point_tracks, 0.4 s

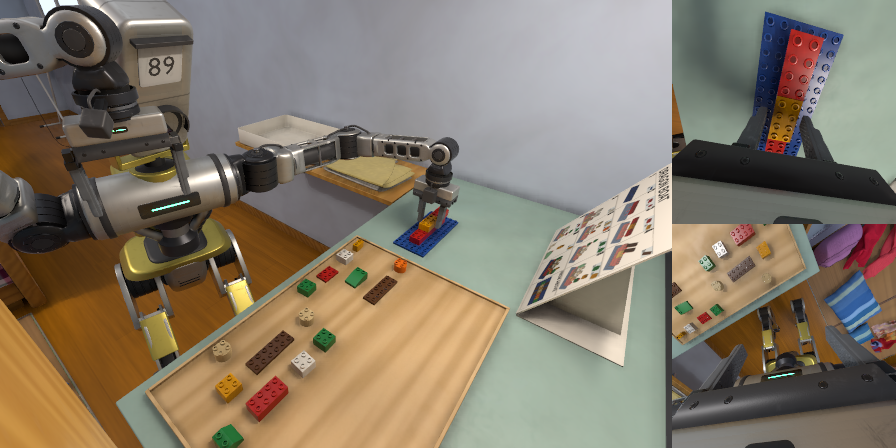R -291 -42 495, -1 83 56, -83 30 -47, 110. L 271 -11 952, -1 83 56, 75 37 -54, 46. Base. Camera 563, 1 -83 -56
0: (112.6, 113.9, 0.429)
1: (186.5, 184.1, 0.526)
2: (90.7, 206.9, 0.465)
10: (436.3, 181.8, 0.885)
11: (439.3, 223.5, 0.934)
12: (418.4, 215.1, 0.970)
base: (0.000, 0.000, 0.000)

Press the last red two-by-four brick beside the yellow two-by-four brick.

0: (112.9, 113.9, 0.429)
1: (186.7, 184.2, 0.526)
2: (91.0, 206.9, 0.465)
10: (434.8, 177.0, 0.859)
11: (437.9, 220.1, 0.908)
12: (416.6, 211.5, 0.944)
